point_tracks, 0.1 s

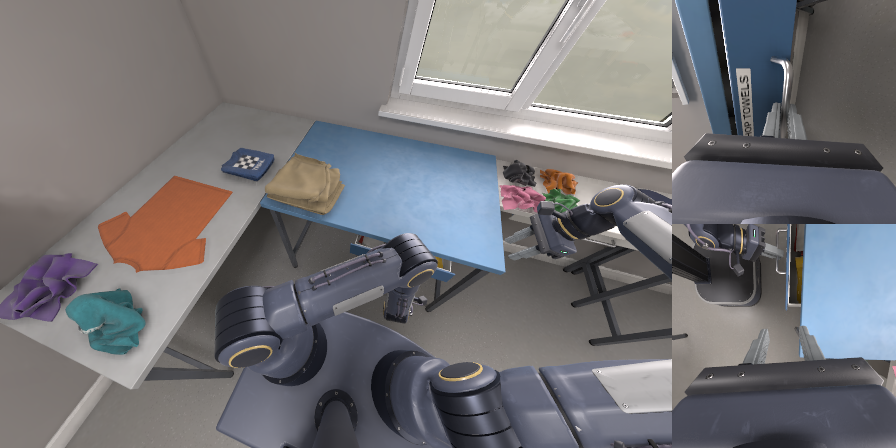R 501 68 633, -33 46 82, 22 -81 54, 43. L 251 194 911, 27 -36 89, -17 89 41, 10. Base. Camera 1555, 0 -56 -83
0: (561.7, 228.2, 0.534)
1: (514.6, 257.0, 0.616)
2: (510.0, 237.5, 0.650)
10: (396.0, 289.3, 0.804)
11: (395.7, 273.8, 0.917)
12: (397.8, 267.8, 0.905)
base: (0.000, 0.000, 0.000)

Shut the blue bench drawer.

0: (561.6, 228.1, 0.534)
1: (514.6, 256.9, 0.616)
2: (509.9, 237.5, 0.650)
10: (395.0, 287.6, 0.818)
11: (395.7, 269.3, 0.925)
12: (397.0, 265.6, 0.915)
